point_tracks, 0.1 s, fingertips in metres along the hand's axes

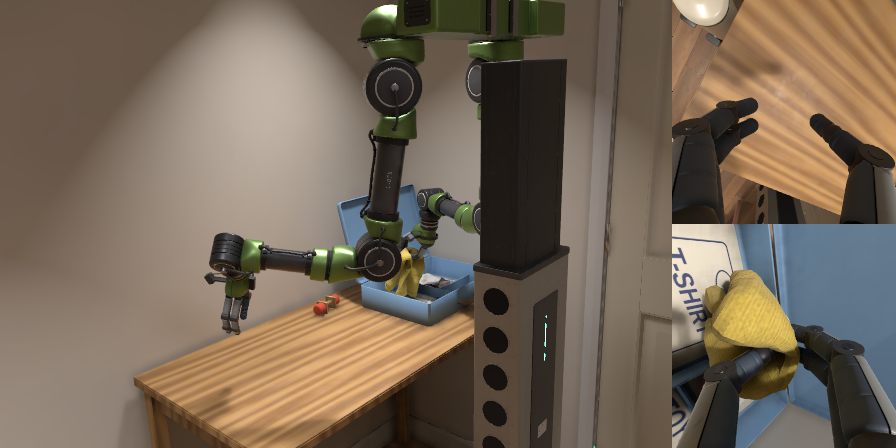R 247 103 2091, -49 58 65, -54 -79 30, 0, tips 0 -7 144, 12 10 146, -12 8 146. L -248 247 1498, -7 92 38, 23 -36 91, 52, tips 0 35 145, 12 -34 146, -12 -34 146. Base. Camera 782, -5 -97 -24
0: (424.6, 232.7, 2.013)
1: (406.3, 254.3, 2.088)
2: (403.1, 249.8, 2.094)
3 thumb: (0.000, -0.007, 0.144)
4 index: (0.012, 0.010, 0.146)
5 middle: (-0.012, 0.008, 0.146)
10: (237.6, 278.5, 1.453)
11: (242.5, 313.3, 1.531)
12: (231.7, 327.8, 1.466)
13 thumb: (0.000, 0.035, 0.145)
14 index: (0.012, -0.034, 0.146)
15 middle: (-0.012, -0.034, 0.146)
base: (0.000, 0.000, 0.000)

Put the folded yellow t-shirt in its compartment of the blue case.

0: (425.8, 232.9, 2.021)
1: (406.5, 254.4, 2.093)
2: (403.4, 249.8, 2.099)
3 thumb: (0.000, -0.003, 0.142)
4 index: (0.012, 0.004, 0.144)
5 middle: (-0.012, 0.004, 0.144)
10: (237.7, 278.5, 1.452)
11: (242.5, 313.3, 1.531)
12: (231.7, 327.9, 1.465)
